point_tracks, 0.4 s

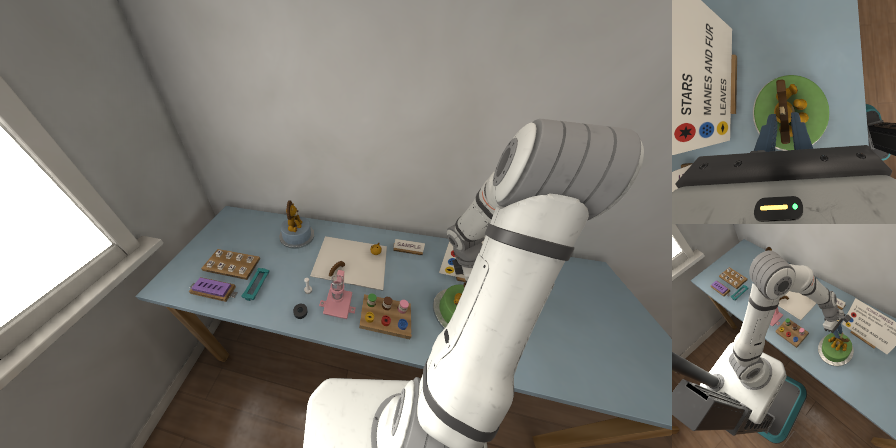R 440 192 713, 43 74 52, -20 64 -74, 19. Base. Camera 778, 0 -75 -66
0: (468.7, 258.8, 0.650)
1: (471.7, 278.3, 0.727)
2: (474.9, 288.7, 0.698)
base: (0.000, 0.000, 0.000)

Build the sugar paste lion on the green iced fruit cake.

0: (448.2, 239.0, 0.661)
1: (453.3, 256.7, 0.750)
2: (456.2, 275.7, 0.692)
